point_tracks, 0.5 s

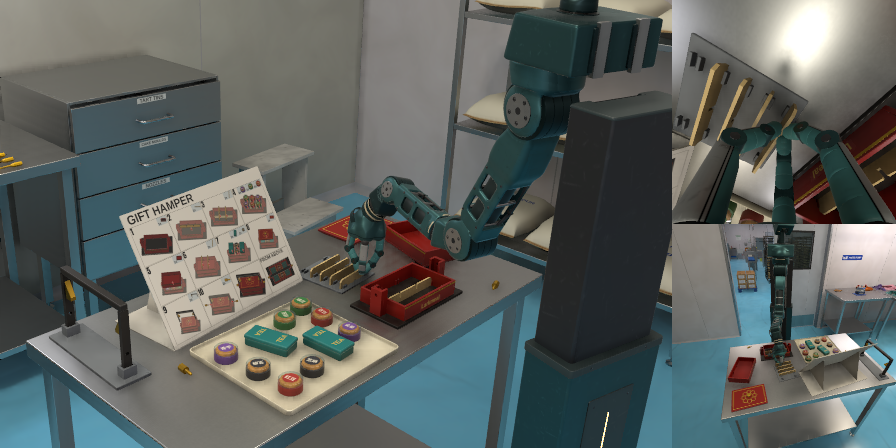R 66 110 2031, -9 90 43, 80 32 -51, 0, tips 0 -11 152, 5 3 151, -5 3 151. Base. Camera 936, 4 -92 -40
0: (366.7, 223.6, 1.980)
1: (358.3, 266.0, 2.036)
2: (364.9, 268.8, 2.026)
3: (0.000, -0.011, 0.152)
4: (0.005, 0.003, 0.151)
5: (-0.005, 0.003, 0.151)
base: (0.000, 0.000, 0.000)

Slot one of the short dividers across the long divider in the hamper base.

0: (367.6, 215.5, 1.969)
1: (353.9, 255.6, 2.034)
2: (370.3, 262.6, 2.011)
3: (0.000, 0.016, 0.135)
4: (-0.022, -0.013, 0.126)
5: (0.023, -0.014, 0.126)
